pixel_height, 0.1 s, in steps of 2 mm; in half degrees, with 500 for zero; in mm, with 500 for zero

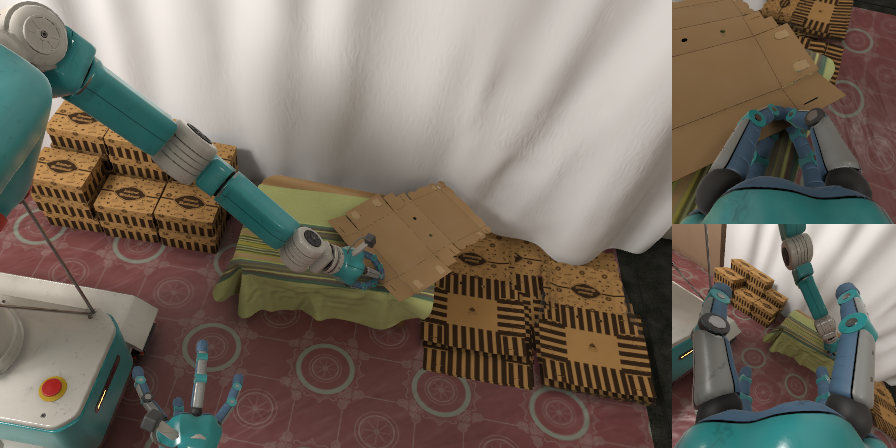R -154 817 357, -17 15 97, 93 35 11, 126, tips 0 -73 123, 72 0 123, 0 72 123, -72 0 123. L 170 1052 709, 79 59 15, 55 -57 -61, 0, tips 0 6 122, 6 0 124, 0 -7 123, -6 0 123. Camera 1263, 6 78 63, 100 -7 0

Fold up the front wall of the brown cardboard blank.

R189377223 L376276102500500503500t500472477i462500459m500537463r536500463
